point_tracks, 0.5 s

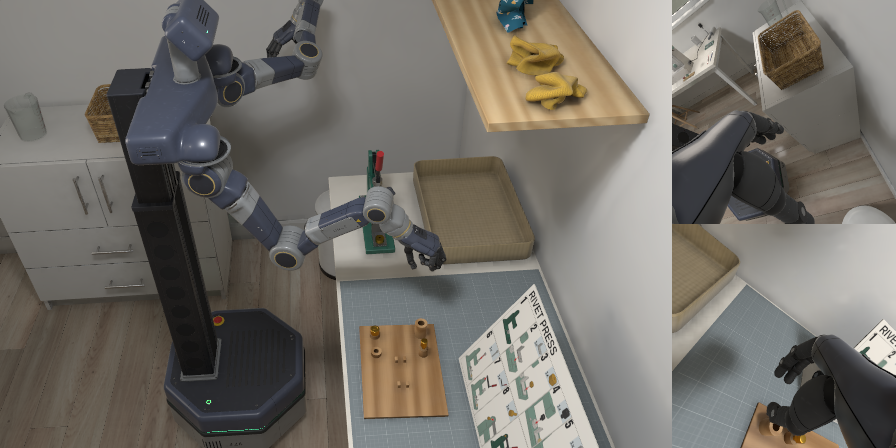R 223 104 1665, 5 77 63, 100 -2 -5, 30, tips 15 24 124, 24 70 126, 7 70 126, -10 40 66, -21 39 60. L -178 -613 2354, 8 66 74, 97 -22 10, 96, tips 15 12 123, 21 -106 124, 4 -106 125, -13 -107 122, -28 -104 102. Base. Camera 1359, -3 -76 -65
0: (423.9, 227.5, 1.589)
1: (412.2, 263.6, 1.667)
2: (432.0, 263.3, 1.664)
3: (0.015, 0.024, 0.124)
4: (0.024, 0.070, 0.126)
5: (0.007, 0.070, 0.126)
6: (-0.010, 0.040, 0.066)
7: (-0.021, 0.039, 0.060)
10: (281.2, 24.1, 2.264)
11: (301.5, 50.5, 2.359)
12: (270.1, 56.8, 2.348)
13: (0.015, 0.012, 0.123)
14: (0.021, -0.106, 0.124)
15: (0.004, -0.106, 0.125)
16: (-0.013, -0.107, 0.122)
17: (-0.028, -0.104, 0.102)
base: (0.000, 0.000, 0.000)

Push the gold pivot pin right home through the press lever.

0: (426.2, 276.0, 1.535)
1: (413.2, 310.4, 1.614)
2: (433.6, 310.0, 1.612)
